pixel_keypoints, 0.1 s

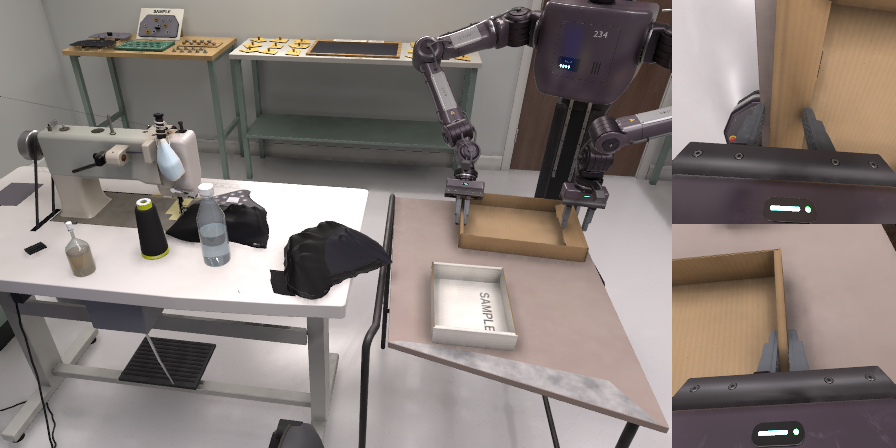R 370 -10 1506, -15 97 -19, -98 -12 17, 9. L 677 3 1445, -2 84 54, -98 -12 16, 45. Base. Camera 1528, 0 -84 -54

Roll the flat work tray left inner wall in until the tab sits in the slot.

R627444509627500506620500505 L746455507721507508749511507 B500500500
